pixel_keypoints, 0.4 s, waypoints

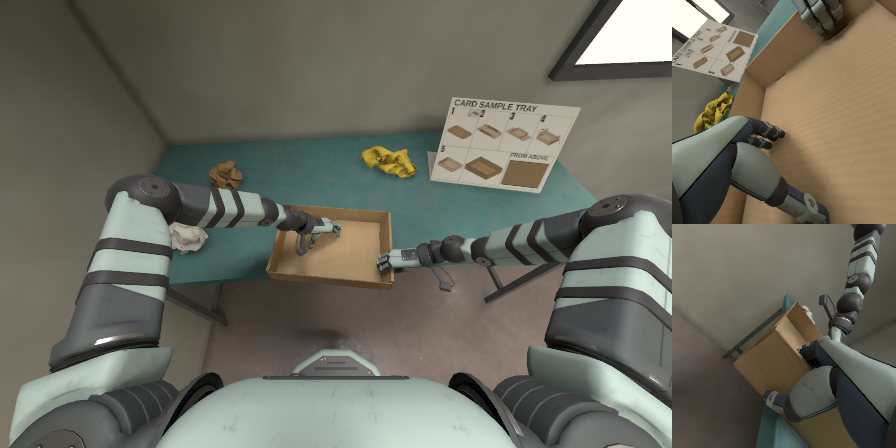R 155 144 688, -30 53 79, -95 -24 -20, 18, tips 13 26 103, 18 56 105, 3 57 104, -11 57 102. L -37 54 763, 2 56 83, -89 39 -24, 81, tips 14 14 102, 17 -87 105, 4 -94 103, -10 -90 103. Base. Head 0 55. Camera 1466, 0 -57 -82

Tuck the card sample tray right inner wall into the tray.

R571543503552569500546567506t504533483i499479491m500490496r501492497 L485497517475535514498519512t499493502i500501500m500505502r500500500 B500500500
